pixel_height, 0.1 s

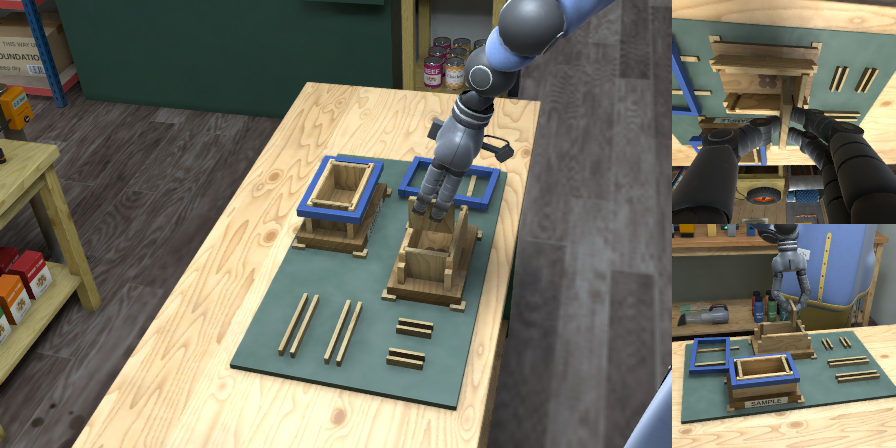R 104 813 1058, -33 94 4, -28 -6 -96, 3, tips 0 -14 176, 15 12 178, -15 12 178. Base. Camera 993, -4 62 78, 100 7 0

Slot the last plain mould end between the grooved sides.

R435187178500501500497t500526486i500480491m500477489 B500500500
